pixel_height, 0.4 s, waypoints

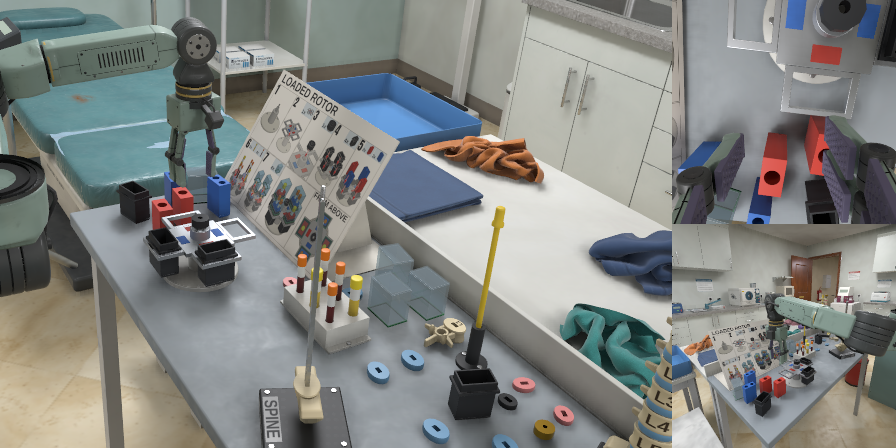R -213 633 1327, 1 100 0, -78 0 -62, 56. Base. Camera 788, 4 48 88, 100 -8 0

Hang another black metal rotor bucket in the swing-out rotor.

R133168110500485501500 B500500500
